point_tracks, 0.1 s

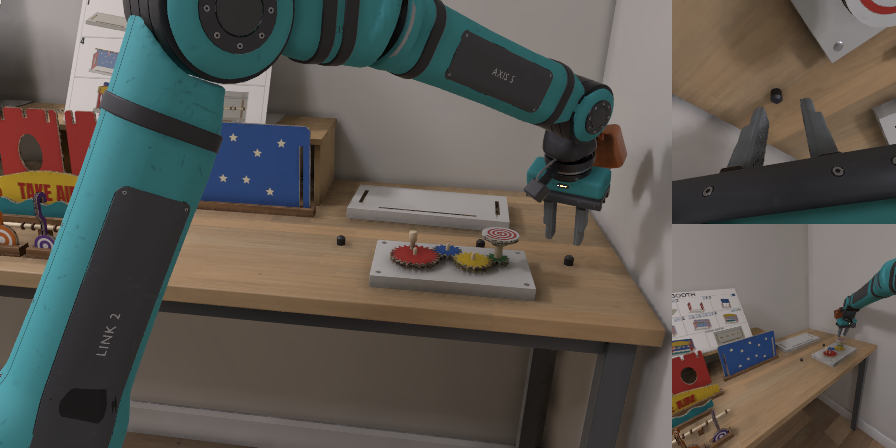R 363 14 1017, 16 79 60, -82 -23 52, 33. Camera 1210, 2 -93 -36
0: (567.6, 168.7, 0.945)
1: (580.5, 236.0, 1.003)
2: (546.9, 228.1, 1.031)

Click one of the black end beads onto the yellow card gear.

0: (575.2, 181.4, 0.958)
1: (587.8, 246.9, 1.016)
2: (554.2, 239.2, 1.043)
